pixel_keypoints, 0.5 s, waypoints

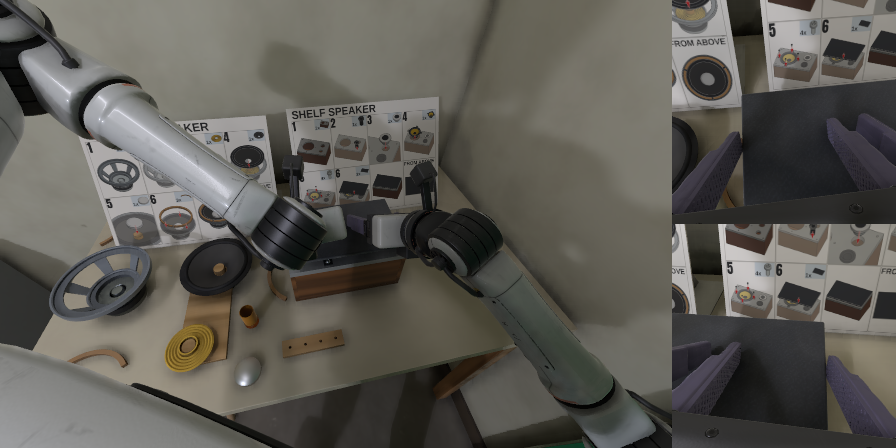R 83 -9 548, -25 -12 96, 97 -5 24, 96. L -57 10 528, -4 0 100, 98 -20 4, 97. Base. Head 18 46. Camera 535, 0 -70 -72

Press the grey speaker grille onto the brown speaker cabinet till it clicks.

R564501493511493494560488493 L468505494500495494446512496 B500500500 E500500
